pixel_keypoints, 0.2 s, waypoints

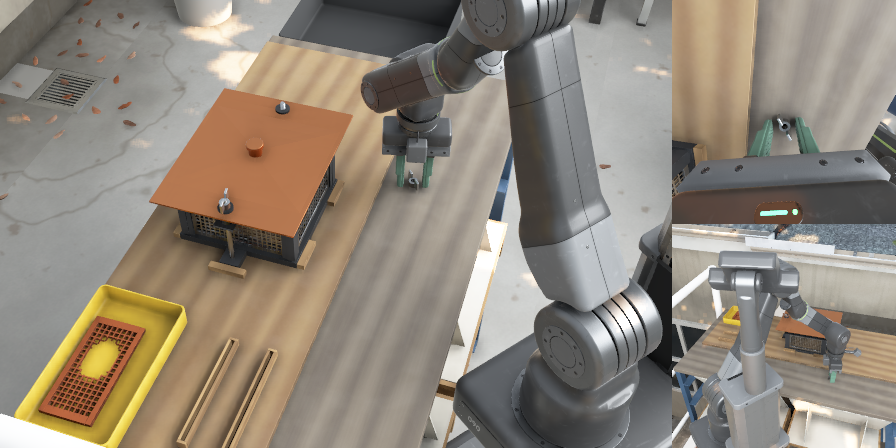R 132 -78 1478, 1 68 73, 100 4 -4, 32. Camera 1894, -1 -68 -73

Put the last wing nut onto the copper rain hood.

R580351500569431500582432501
